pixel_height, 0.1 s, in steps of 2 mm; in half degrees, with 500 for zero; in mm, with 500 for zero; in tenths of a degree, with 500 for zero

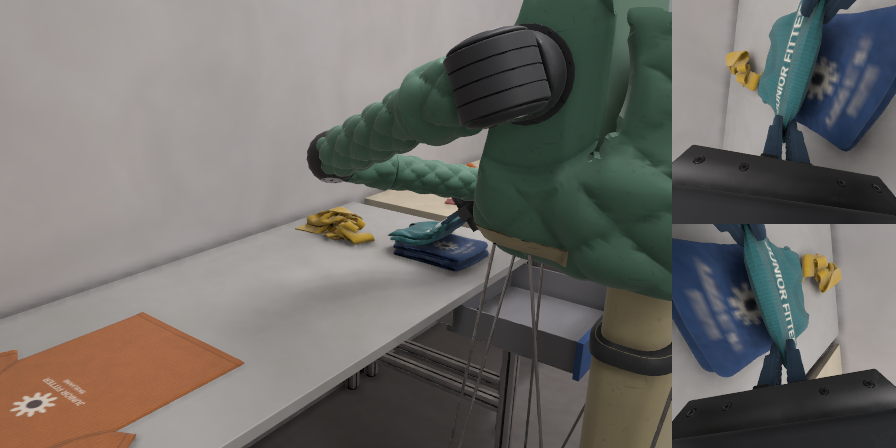R 395 549 1802, -64 63 43, -49 -77 41, 8. L 316 549 1700, -57 63 52, 52 77 -37, 7. Base. Camera 1473, 0 31 95, 100 0 0

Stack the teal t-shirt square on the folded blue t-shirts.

R472219454502500502498 L451230454502500502498 B500500500
